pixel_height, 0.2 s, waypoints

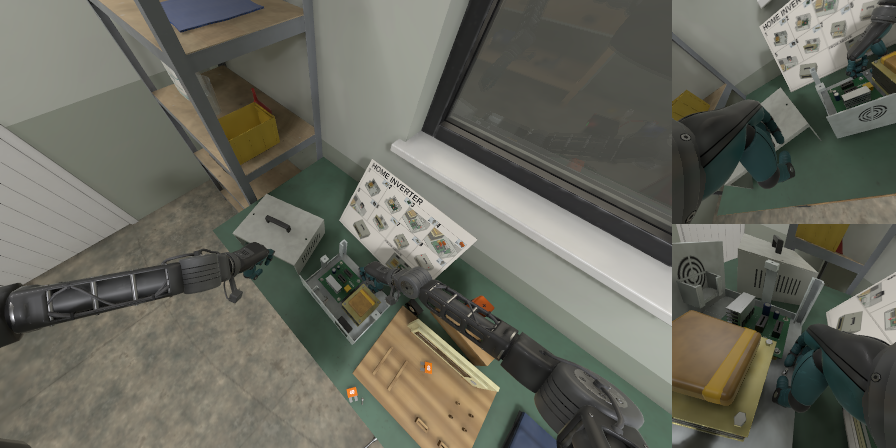R 113 818 237, -21 97 -15, -57 0 82, 8, tips 18 30 107, 18 64 107, 7 44 74, -10 40 66. L -220 654 238, -1 100 0, -52 0 -85, 6, tips 18 -32 106, 18 -62 108, 7 -43 74, -10 -40 66. Base. Head 11 59. Camera 826, 0 86 52, 100 0 0

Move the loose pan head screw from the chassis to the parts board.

R366283008500500500493t500505500i501495500m500500500r500500500 L263267172500500500501t500500500i500500500m500500500r500500500 B500500500 E500500
